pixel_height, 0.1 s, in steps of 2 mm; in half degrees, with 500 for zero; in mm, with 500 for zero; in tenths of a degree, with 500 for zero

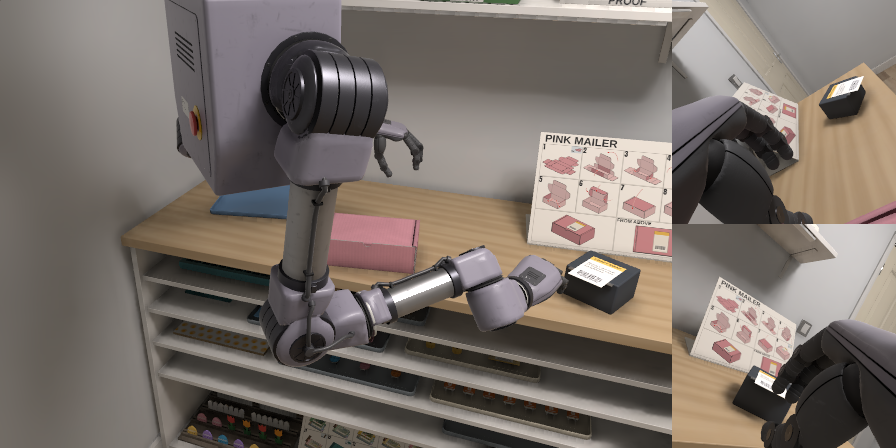R 379 603 952, 36 75 56, 59 -65 49, 26, tips 15 26 124, 22 67 125, 5 68 125, -13 68 121, -33 69 109. L 163 497 1318, 34 94 -2, -94 34 7, 51, tips 15 -14 125, 23 -79 125, 5 -79 125, -14 -80 122, -35 -80 109. Base. Camera 1593, 0 44 90, 100 -1 0

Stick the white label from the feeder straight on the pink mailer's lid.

R530288495500500500501t500499500i500499500m500500500r500500500l500501500 L401166548500500500499t500500500i500500500m500500500r500500500l500500500 B551507506
